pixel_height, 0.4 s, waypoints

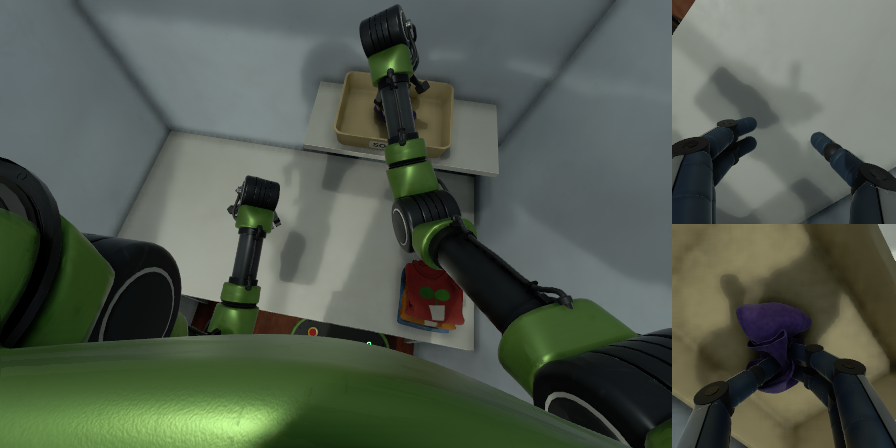R 140 581 574, 0 100 0, -71 0 -70, 4, tips 0 -11 142, 12 11 146, -12 9 146. L -204 795 375, 0 100 0, -52 0 85, 56, tips 0 37 146, 12 -36 147, -12 -36 147. Base. Camera 967, 0 92 39, 100 0 0

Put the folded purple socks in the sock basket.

R388112368500500500496t500521489i500479490m500478488 L266212171500500500499t500501500i500500500m500500500 B500500500
